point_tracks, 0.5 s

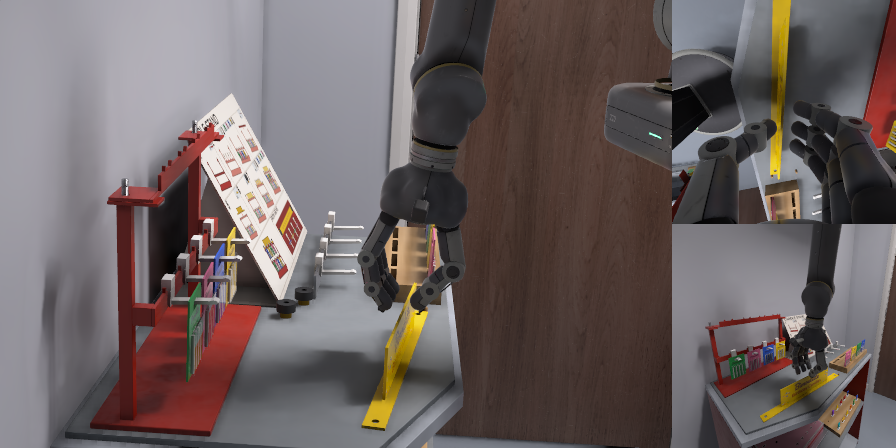R 91 89 1386, -18 94 29, -96 -23 14, 19, tips 0 -22 176, 30 20 178, 0 20 178, -30 20 178. Base. Camera 564, 4 -96 -27
0: (421.7, 204.8, 1.351)
1: (417.8, 293.5, 1.383)
2: (389.4, 286.6, 1.389)
3: (0.000, -0.022, 0.176)
4: (0.030, 0.020, 0.178)
5: (0.000, 0.020, 0.178)
6: (-0.030, 0.020, 0.178)
base: (0.000, 0.000, 0.000)

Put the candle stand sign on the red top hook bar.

0: (420.3, 217.6, 1.354)
1: (416.4, 305.9, 1.386)
2: (387.7, 298.7, 1.392)
